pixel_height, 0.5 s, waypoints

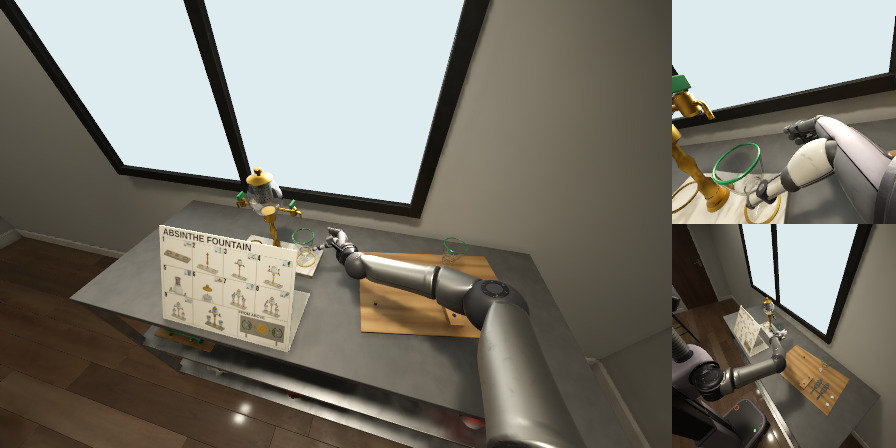R -43 527 530, -80 43 42, 47 0 89, 81, tips 13 -10 103, 18 89 104, 3 90 105, -11 90 102. Base. Head 0 41. Camera 689, 0 66 76, 100 0 0

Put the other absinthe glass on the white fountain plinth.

R387239182486558481500t500500500i500501500m500500500r500500500 B500500500
